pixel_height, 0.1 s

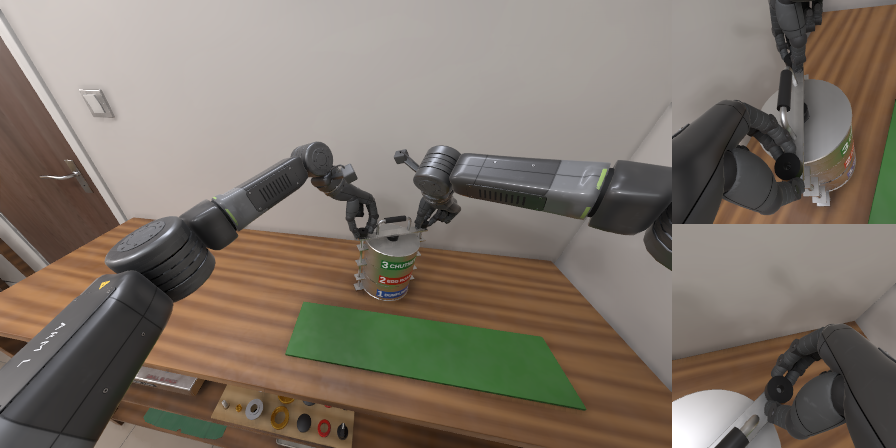R 239 333 513, -14 97 20, 82 0 58, 22, tips 16 28 124, 24 65 125, 6 65 125, -10 43 57, -22 41 51. L 69 333 475, 14 97 -20, -81 0 -58, 24, tips 16 -27 125, 24 -66 125, 7 -66 126, -10 -41 61, -22 -40 55. Base. Head -1 29. Camera 551, 0 55 84, 100 0 0

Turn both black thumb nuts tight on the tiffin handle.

R423221219500487500501t500499500i500501500m500501500r500500501l500500501 L361229218500486501501t500501500i500499500m500499500r500500500l500500500 B500500500
